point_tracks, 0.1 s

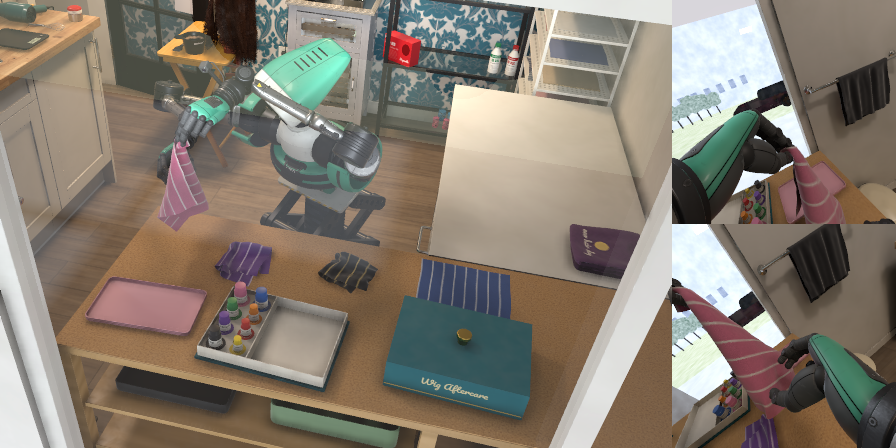R -420 -127 1783, 45 80 -39, -84 24 -48, 40, tips 15 19 124, 24 74 125, 6 74 126, -10 40 66, -21 39 60. L -379 -209 1606, -55 81 21, 24 -8 97, 0, tips 15 -39 125, 24 -48 125, 5 -49 126, -10 -43 56, -22 -42 51. Base. Camera 1993, 7 -80 -59
0: (165.8, 143.5, 1.830)
1: (191.6, 174.3, 1.797)
2: (170.7, 178.9, 1.768)
3: (0.015, 0.019, 0.124)
4: (0.024, 0.074, 0.125)
5: (0.006, 0.074, 0.126)
6: (-0.010, 0.040, 0.066)
7: (-0.021, 0.039, 0.060)
10: (206.1, 96.8, 1.581)
11: (183.1, 138.4, 1.616)
12: (179.3, 138.0, 1.597)
13: (0.015, -0.039, 0.125)
14: (0.024, -0.048, 0.125)
15: (0.005, -0.049, 0.126)
16: (-0.010, -0.043, 0.056)
17: (-0.022, -0.042, 0.051)
base: (0.000, 0.000, 0.000)

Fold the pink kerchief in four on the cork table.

0: (174.6, 143.5, 1.829)
1: (197.7, 174.8, 1.788)
2: (176.1, 178.6, 1.763)
3: (0.015, 0.019, 0.125)
4: (0.024, 0.074, 0.126)
7: (-0.022, 0.039, 0.059)
10: (203.1, 95.2, 1.587)
11: (181.8, 138.6, 1.614)
12: (179.0, 138.4, 1.594)
13: (0.016, -0.057, 0.119)
14: (0.022, -0.040, 0.122)
15: (0.005, -0.040, 0.121)
17: (-0.021, -0.041, 0.051)
base: (0.000, 0.000, 0.001)
